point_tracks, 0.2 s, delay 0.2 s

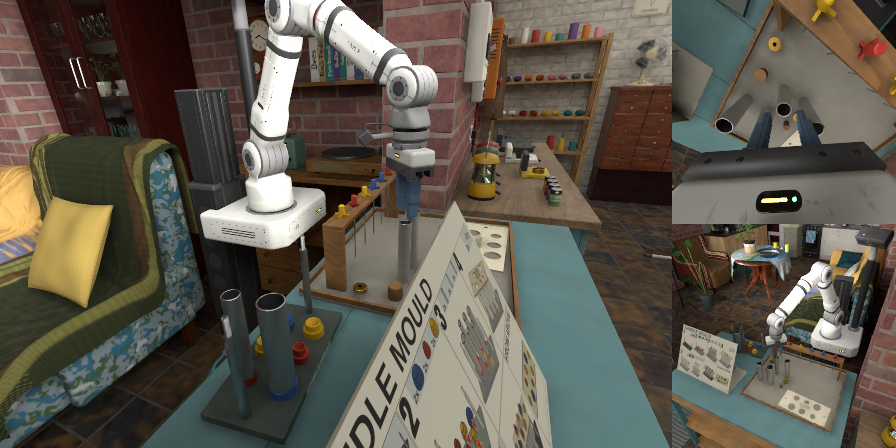R 143 -34 668, 5 92 39, -27 -36 89, 35. Base. Camera 416, -5 -92 -39
0: (408.3, 146.0, 0.621)
1: (412.5, 210.6, 0.643)
2: (399.9, 201.9, 0.693)
base: (0.000, 0.000, 0.000)

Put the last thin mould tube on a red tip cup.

0: (406.9, 163.6, 0.634)
1: (411.0, 226.4, 0.656)
2: (398.7, 216.7, 0.705)
